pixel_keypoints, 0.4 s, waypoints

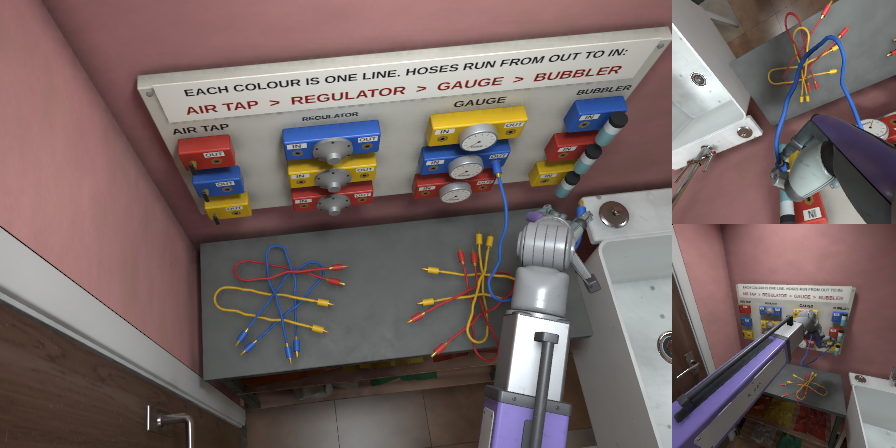R 427 -8 1033, 79 -43 44, -35 28 89, 0, tips 16 35 122, 17 59 122, 7 33 70, -8 29 64, -17 31 56. Base. Camera 1277, 0 -40 -92

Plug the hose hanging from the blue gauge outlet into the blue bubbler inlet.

R721493447758421449751430450t503520492i503481493m500500501r500500499l501500502 B500500500
